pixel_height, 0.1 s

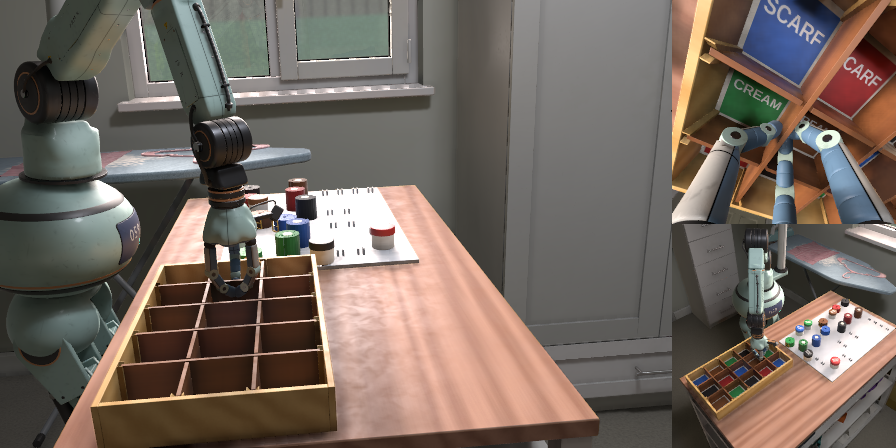R -190 430 1024, 0 100 2, 9 2 -100, 0, tips 0 -10 146, 5 5 145, -5 5 145. Base. Camera 475, -1 30 95, 100 4 0

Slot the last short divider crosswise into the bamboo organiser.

R235287045500500500527t500525484i473483475m527483476 B500500500
